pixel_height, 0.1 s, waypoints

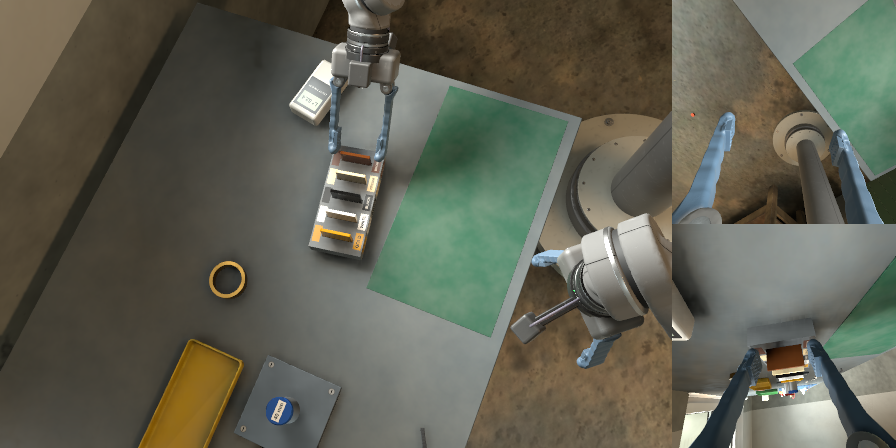R -88 912 401, -17 72 -68, 97 0 -24, 62. L 194 807 112, 0 100 0, -32 0 95, 124. Camera 962, -13 95 28, 99 14 0

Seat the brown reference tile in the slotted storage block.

R357145051499500500500 L567306155
